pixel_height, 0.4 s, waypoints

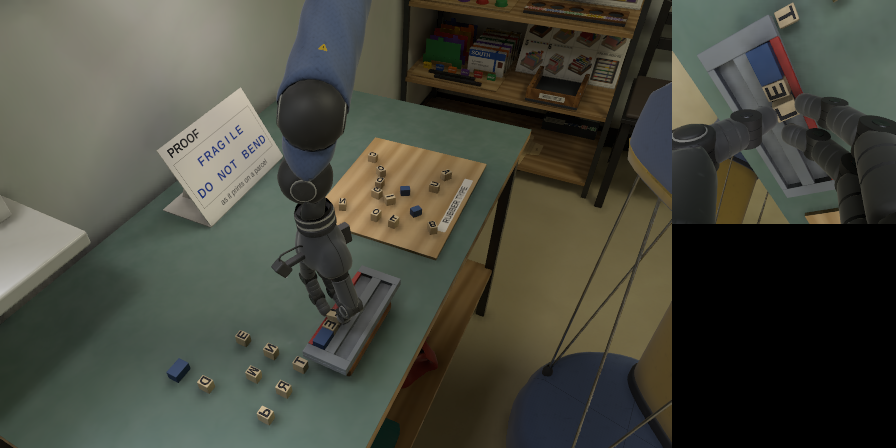R -29 708 589, 13 99 -7, -54 12 83, 9, tips 0 -18 176, 15 19 178, -15 9 175. Camera 797, -3 66 75, 100 4 0

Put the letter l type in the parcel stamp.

R337310083506500512491t500508497i500487495m500500500
